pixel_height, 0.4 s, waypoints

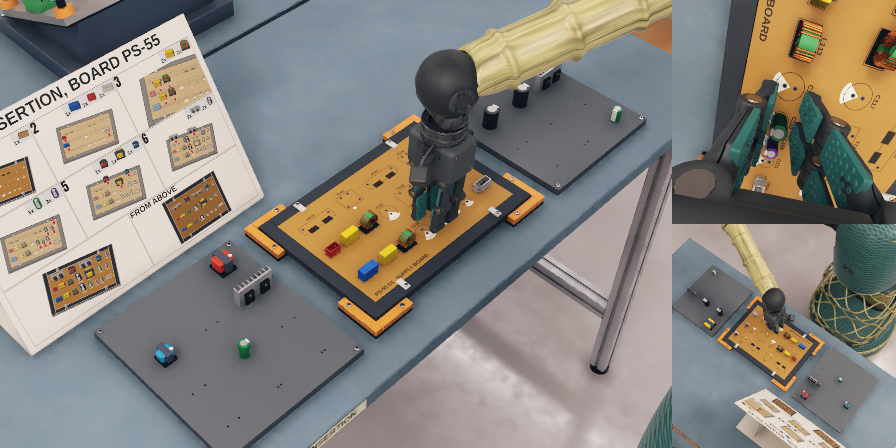R 145 1050 1029, 0 100 0, -70 0 71, 23. Camera 1102, 0 72 69, 100 0 0

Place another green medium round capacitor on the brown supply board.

R429197083500492500500
